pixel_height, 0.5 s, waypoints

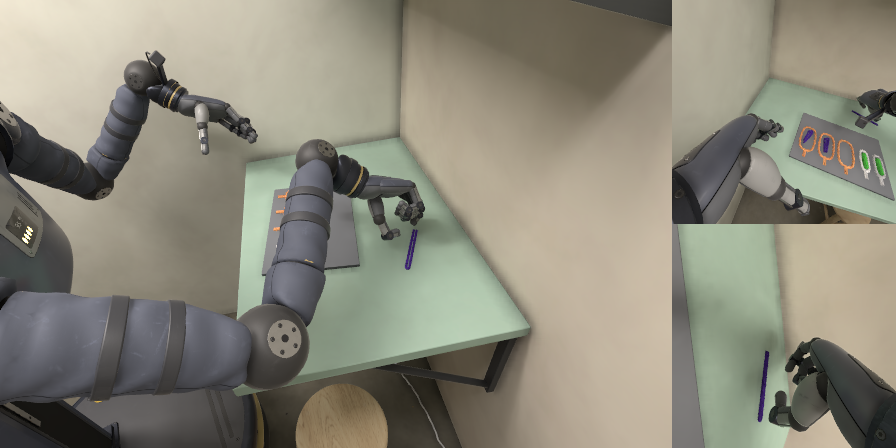R 95 453 494, 41 77 -49, 79 -3 61, 17, tips 17 24 106, 17 70 108, 6 43 74, -10 40 66, -22 39 60. L -277 349 725, 38 72 -58, -77 -9 -63, 96, tips 15 12 123, 21 -106 124, 4 -106 125, -13 -107 122, -28 -104 102. Base. Camera 491, -6 65 76, 100 10 0

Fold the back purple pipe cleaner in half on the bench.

R413243023501516505508t499495501i500505500m500500500r500500500l500500500 L229141143 B500500500
